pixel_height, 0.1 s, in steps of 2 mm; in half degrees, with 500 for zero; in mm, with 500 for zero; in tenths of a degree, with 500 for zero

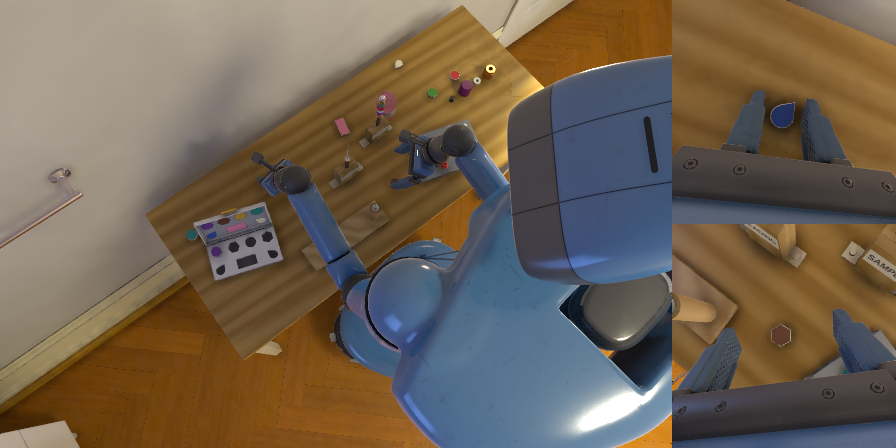R 181 1215 513, -49 87 6, 12 0 99, 94. L -185 1286 518, -42 82 39, 68 0 73, 38. Base. Camera 2089, 1 96 28, 100 -1 0

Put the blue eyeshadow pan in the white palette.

R398167437 L267175402500500500477 B500500500
